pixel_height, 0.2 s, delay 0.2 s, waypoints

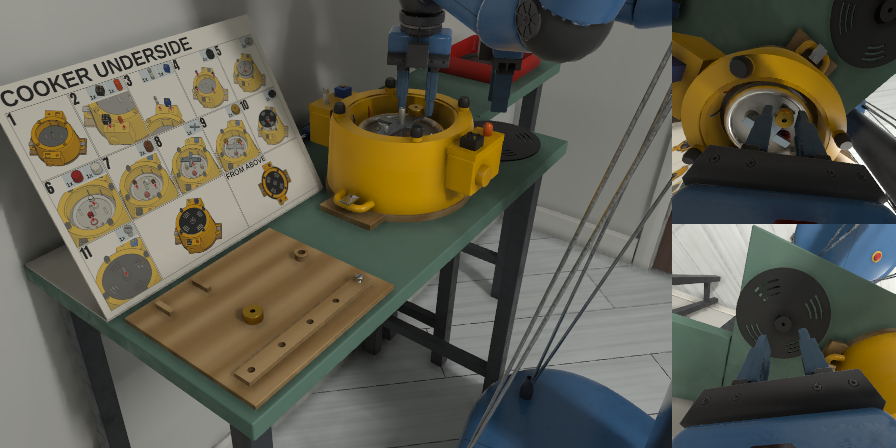R 298 446 1117, 0 100 0, -12 0 -99, 42. L 129 401 982, 0 100 0, 98 0 -19, 33. Base. Camera 520, 0 54 84, 100 0 0

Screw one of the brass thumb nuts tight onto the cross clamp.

R497099075 L415105119500466500485 B501499500
